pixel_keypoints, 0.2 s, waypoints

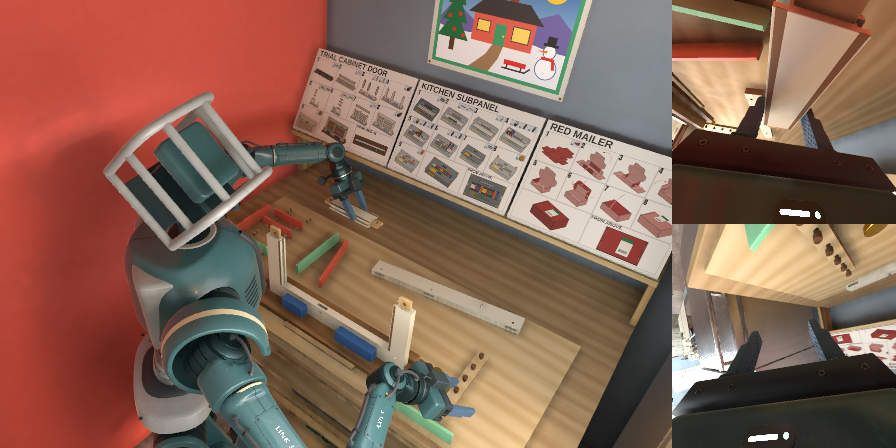R 264 368 1161, 80 30 51, -26 -59 76, 66. L 72 -36 1739, 39 89 25, 64 -45 62, 49. Base. Camera 1154, 3 -80 -61

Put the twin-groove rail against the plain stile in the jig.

R582743500631781500614731500 L507431500527476498516488502 B479482513
